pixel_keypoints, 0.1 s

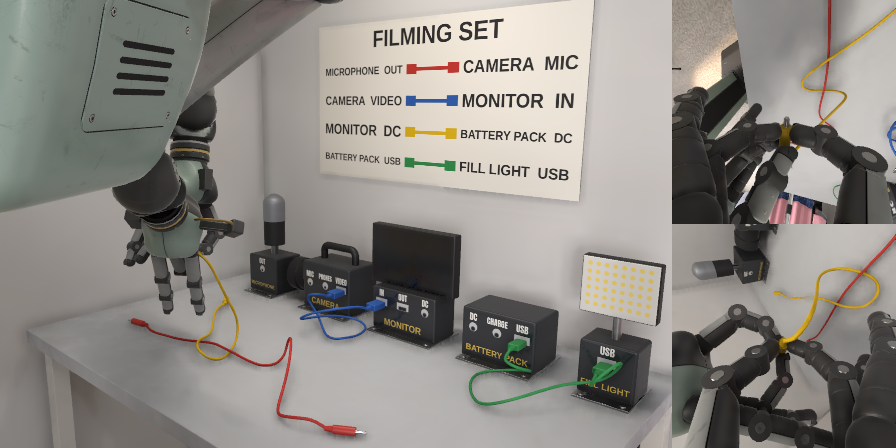R -214 42 921, 1 39 92, -5 92 -39, 5, tips 0 -13 145, 23 84 143, 0 10 147, -23 84 143. L -227 52 942, -2 100 -8, 69 8 72, 6, tips 0 14 128, 23 -78 145, 0 -9 130, -23 -86 142. Base. Camera 395, 0 -98 -20

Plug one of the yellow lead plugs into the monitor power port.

R335492500357531499355550501t500512494i500497501m500481491r500505497 L353433500358550502341549498t500500500i500500500m500500500r500500500 B500500500
